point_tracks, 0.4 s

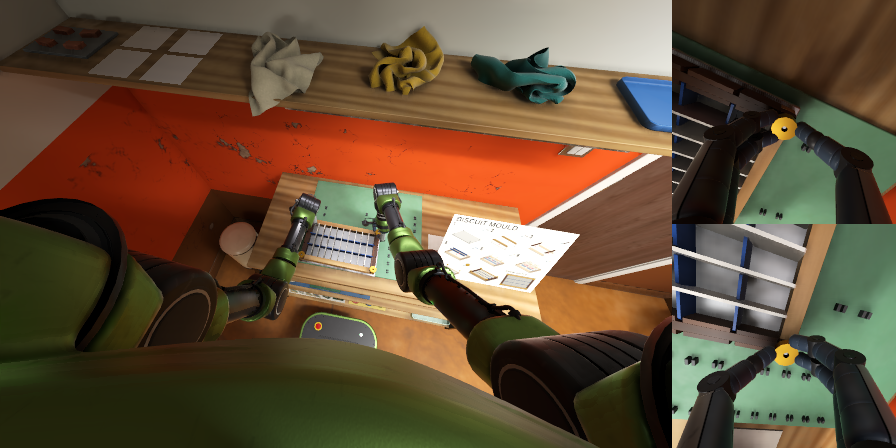R 188 36 1000, -1 38 93, -15 -92 37, 16, tips 0 -17 144, 12 14 146, -12 18 147. L -108 -23 1034, 1 47 88, -15 -87 46, 15, tips 0 19 144, 12 -15 147, -12 -11 146. Base. Camera 1789, 0 -46 -89
0: (382.5, 220.7, 0.889)
1: (377.9, 234.8, 0.993)
2: (376.2, 227.4, 1.007)
3: (0.000, -0.017, 0.144)
4: (0.012, 0.014, 0.146)
5: (-0.012, 0.018, 0.147)
10: (308.7, 203.9, 0.928)
11: (311.3, 214.7, 1.042)
12: (312.0, 221.3, 1.026)
13: (0.000, 0.019, 0.144)
14: (0.012, -0.015, 0.147)
15: (-0.012, -0.011, 0.146)
base: (0.000, 0.000, 0.000)

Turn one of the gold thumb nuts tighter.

0: (381.6, 220.2, 0.889)
1: (376.6, 232.9, 0.996)
2: (378.2, 228.9, 1.003)
3: (0.000, 0.005, 0.134)
4: (0.012, -0.002, 0.139)
5: (-0.012, -0.005, 0.137)
10: (308.5, 203.8, 0.927)
11: (311.2, 216.0, 1.038)
12: (311.6, 219.8, 1.029)
13: (0.000, -0.002, 0.135)
14: (0.012, 0.006, 0.138)
15: (-0.012, 0.009, 0.135)
